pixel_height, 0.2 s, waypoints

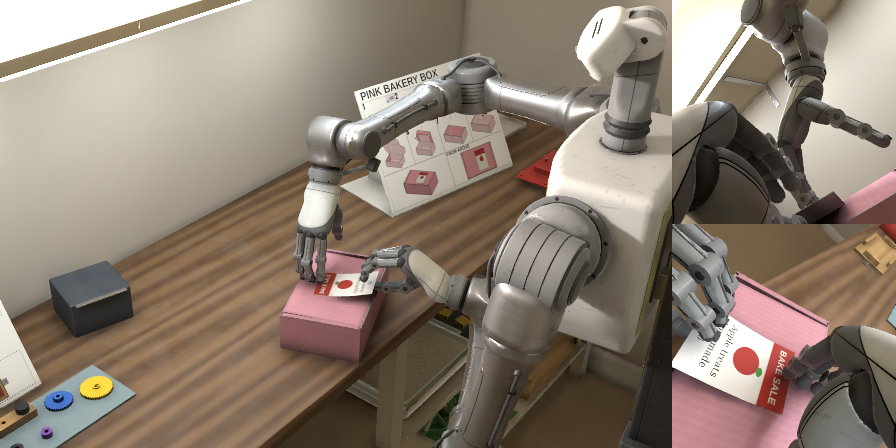R 4 957 1465, 14 98 17, -40 21 -89, 104, tips 9 -10 133, 25 113 135, 6 111 135, -11 113 131. L 87 953 1390, -83 48 28, 47 88 -12, 19, tips 15 -31 135, 25 -67 135, 7 -66 135, -11 -67 132. Base. Camera 1063, 1 52 86, 100 -2 0

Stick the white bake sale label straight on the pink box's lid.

R330252112503500498499t499500500i500500500m501494502r500501500 L372276110500500500499t500500500i501500500m500500499r500501500
